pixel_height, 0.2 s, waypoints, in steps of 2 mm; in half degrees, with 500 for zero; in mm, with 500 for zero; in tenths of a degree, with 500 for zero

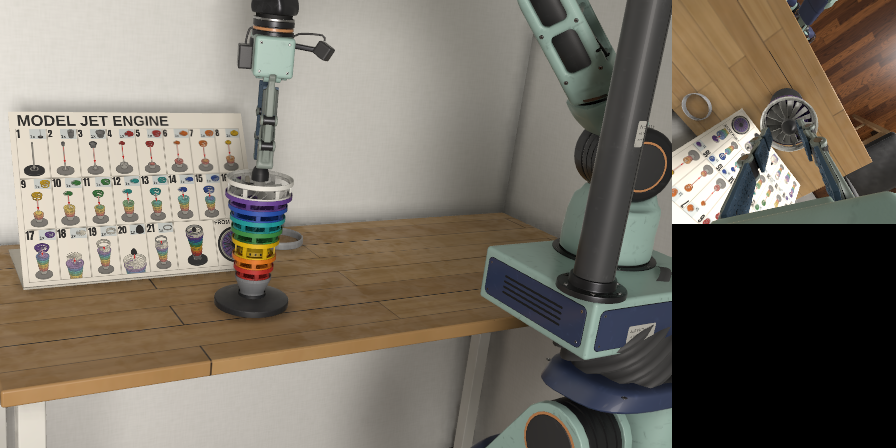R -89 279 1257, -1 100 1, 18 1 -98, 44. Base. Camera 1300, 3 30 95, 100 -10 0

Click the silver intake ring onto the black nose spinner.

R267138515500505500500 B500500500
